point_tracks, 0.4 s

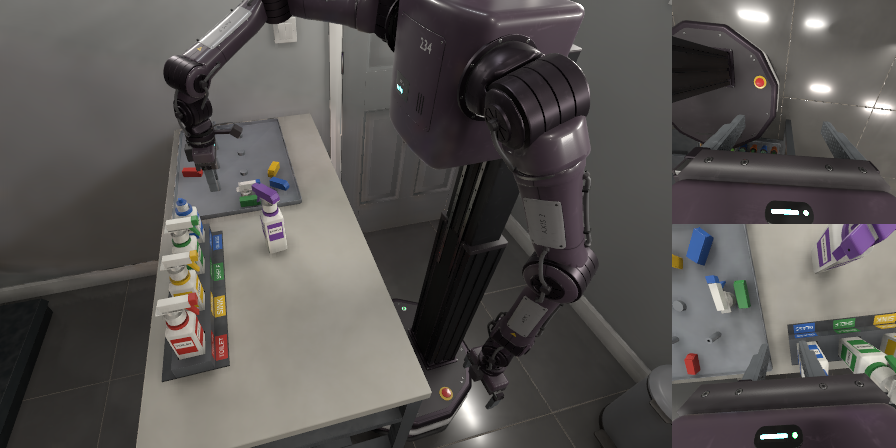R -328 -114 988, 0 72 69, 22 67 -71, 42. L 406 457 1051, 1 72 69, 28 66 -69, 110. Base. Camera 1625, 0 -72 -69
0: (201.6, 141.0, 0.905)
1: (212.8, 173.7, 1.010)
2: (212.5, 187.3, 0.966)
10: (488.8, 364.0, 0.968)
11: (490.2, 406.1, 1.006)
12: (465.3, 362.0, 1.096)
base: (0.000, 0.000, 0.000)

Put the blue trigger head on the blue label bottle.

0: (223.5, 135.8, 1.009)
1: (231.6, 166.0, 1.114)
2: (232.5, 177.8, 1.070)
10: (488.8, 363.9, 0.968)
11: (490.2, 406.0, 1.006)
12: (465.3, 361.9, 1.096)
